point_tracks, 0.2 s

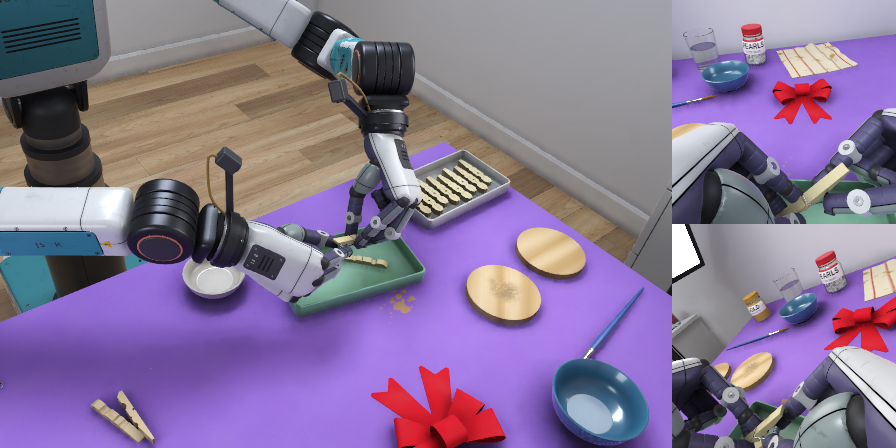R 1 29 771, 56 -10 82, 69 60 -40, 0, tips 16 41 122, 17 61 122, 7 33 70, -8 29 64, -17 31 57. L 30 15 797, -51 81 30, -71 -59 39, 3, tips 15 -38 122, 24 -57 122, 6 -56 122, -8 -29 64, -17 -31 56. Camera 1357, 9 -75 -66
0: (275.1, 260.3, 0.672)
1: (330.1, 241.3, 0.775)
2: (341.1, 250.9, 0.767)
3: (0.016, 0.041, 0.122)
4: (0.017, 0.061, 0.122)
5: (0.007, 0.033, 0.070)
6: (-0.008, 0.029, 0.064)
7: (-0.017, 0.031, 0.057)
10: (407.6, 157.4, 0.761)
11: (351.6, 229.0, 0.802)
12: (364.2, 239.4, 0.792)
13: (0.015, -0.038, 0.122)
14: (0.024, -0.057, 0.122)
15: (0.006, -0.056, 0.122)
16: (-0.008, -0.029, 0.064)
17: (-0.017, -0.031, 0.056)

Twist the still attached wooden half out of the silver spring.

0: (275.6, 261.2, 0.672)
1: (329.4, 240.7, 0.775)
2: (340.5, 250.3, 0.767)
3: (0.020, 0.068, 0.108)
4: (0.021, 0.035, 0.112)
6: (-0.009, 0.028, 0.062)
7: (-0.017, 0.031, 0.058)
10: (408.7, 158.1, 0.765)
11: (352.4, 230.3, 0.801)
12: (363.4, 239.3, 0.793)
13: (0.019, -0.072, 0.103)
14: (0.021, -0.044, 0.118)
15: (0.004, -0.037, 0.111)
16: (-0.008, -0.029, 0.062)
17: (-0.017, -0.031, 0.057)
